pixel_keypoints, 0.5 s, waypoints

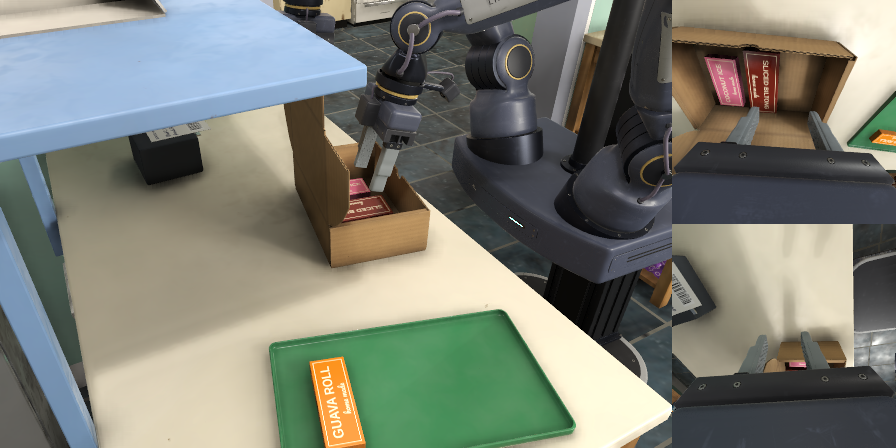R -70 -264 1033, -9 88 47, 96 -6 28, 44. L 52 -81 856, -26 83 50, 27 56 -78, 65. Base. Camera 542, -1 -82 -58

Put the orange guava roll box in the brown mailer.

R466186499445287499478288499 L603407286586563292557505308 B500500500
